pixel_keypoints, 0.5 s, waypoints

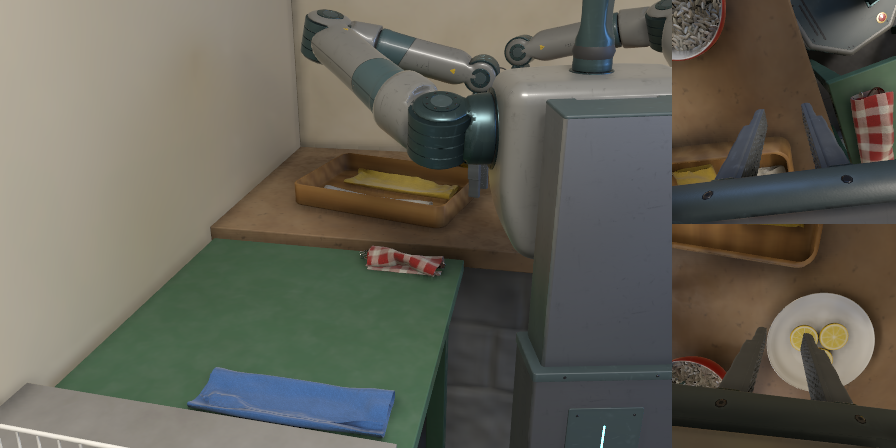R 461 -185 1774, 2 93 36, 49 -32 81, 44. L 322 -83 1551, 6 90 43, -49 40 -78, 44. Base. Camera 694, -4 -92 -39

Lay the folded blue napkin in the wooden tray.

R679324500672397500679388500 L642369500 B500500573
